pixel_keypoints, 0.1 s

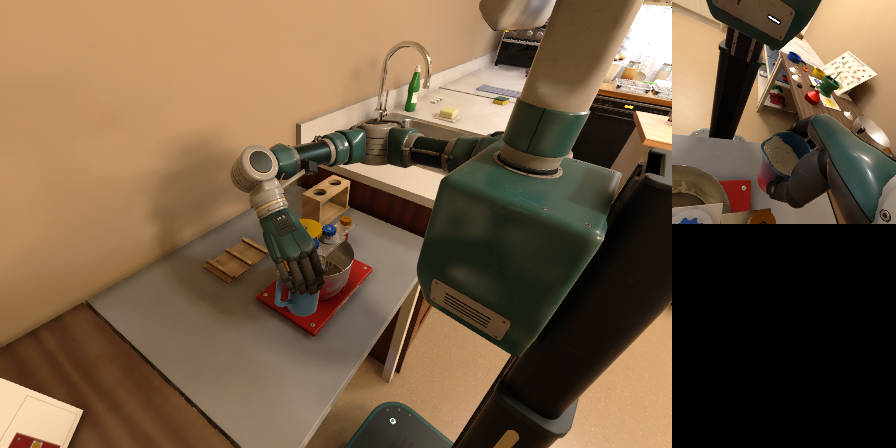R -55 99 630, 15 81 56, 51 43 -75, 53, tips 14 13 124, 21 81 125, 3 82 126, -12 74 122, -28 76 109. Base. Camera 627, 7 -81 -58

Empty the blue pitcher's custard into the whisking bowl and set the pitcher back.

R444505485458570475464597482t502537490i500477495m501486497r501498500l500500500
